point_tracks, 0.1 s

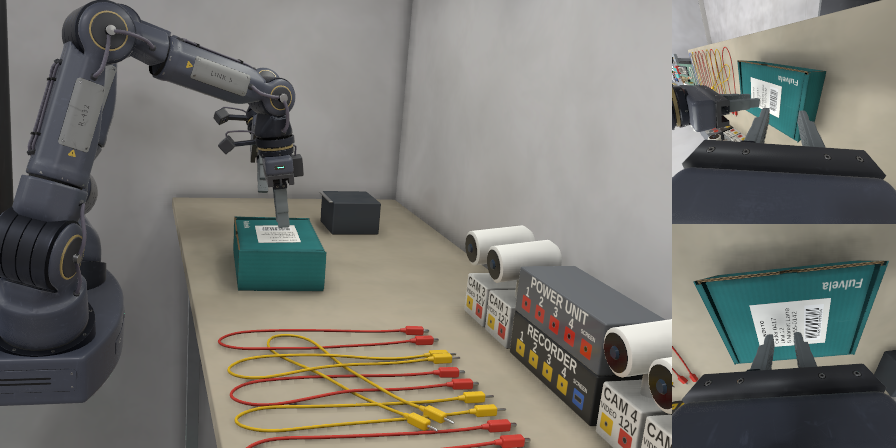R -98 -11 1456, 7 96 29, -15 -27 95, 28. L -144 -87 1579, 5 90 -44, -15 45 88, 41. Base. Camera 466, 7 -97 -25
0: (275.3, 152.8, 1.422)
1: (282.6, 220.5, 1.433)
2: (280.2, 213.5, 1.479)
10: (262.0, 128.8, 1.632)
11: (261.8, 187.0, 1.605)
12: (264.0, 171.8, 1.552)
base: (0.000, 0.000, 0.000)

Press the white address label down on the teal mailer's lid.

0: (274.3, 150.0, 1.447)
1: (281.4, 216.5, 1.458)
2: (279.1, 209.7, 1.504)
10: (255.0, 99.7, 1.638)
11: (252.9, 160.4, 1.647)
12: (255.2, 150.5, 1.579)
